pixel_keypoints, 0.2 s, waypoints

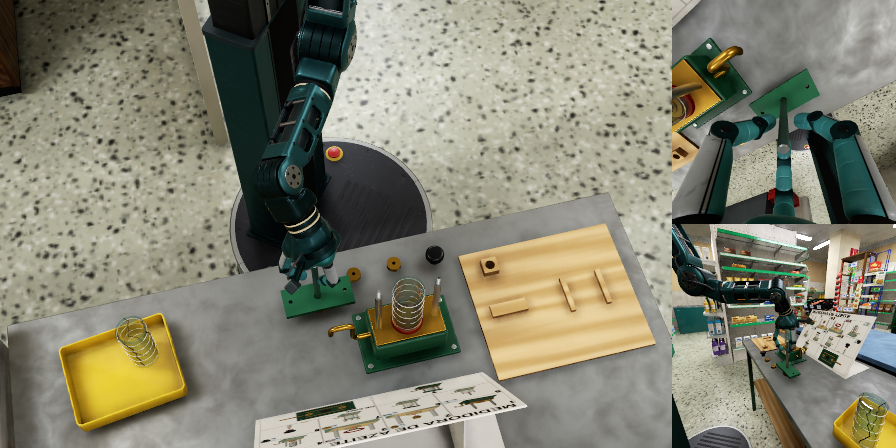R -38 84 1704, 4 48 88, -66 -65 38, 27, tips 0 -20 153, 20 11 152, -19 11 152. Base. Camera 1668, -4 -48 -88

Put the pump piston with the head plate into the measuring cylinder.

R474522500484580501471558499t500505500i496498500m504498500 B500500500
